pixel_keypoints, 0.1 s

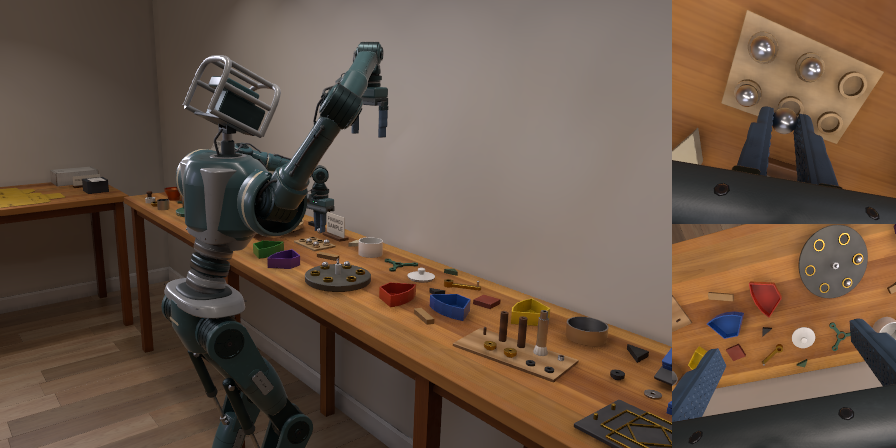R 90 -259 1730, 0 97 25, -58 -21 79, 110. L -61 17 2358, -1 97 25, -70 -18 69, 20. Base. Camera 1530, 0 -97 -25

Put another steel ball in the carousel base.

R532295500 L482455475481502472485504477 B500500500
